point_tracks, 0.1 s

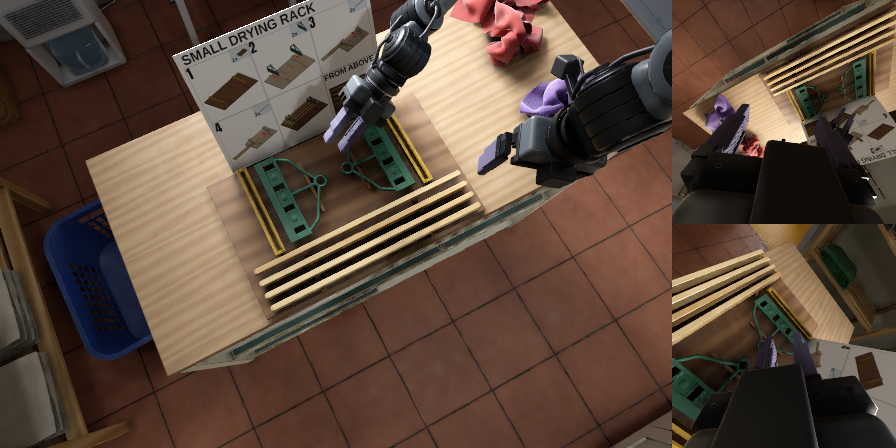R 2 -166 887, -59 67 44, -78 -34 -53, 27. L 263 -77 637, -7 17 98, -98 -17 -4, 94. Base. Camera 1880, 0 -27 -96
0: (374.2, 91.3, 0.834)
1: (345.0, 144.7, 0.899)
2: (326.9, 134.5, 0.875)
10: (568.4, 139.7, 0.519)
11: (480.4, 162.0, 0.634)
12: (557.4, 176.3, 0.639)
base: (0.000, 0.000, 0.000)

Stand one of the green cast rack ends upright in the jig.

0: (366.0, 106.3, 0.850)
1: (337.8, 157.7, 0.915)
2: (319.4, 145.2, 0.899)
10: (568.5, 139.5, 0.518)
11: (480.3, 161.8, 0.634)
12: (557.4, 176.1, 0.639)
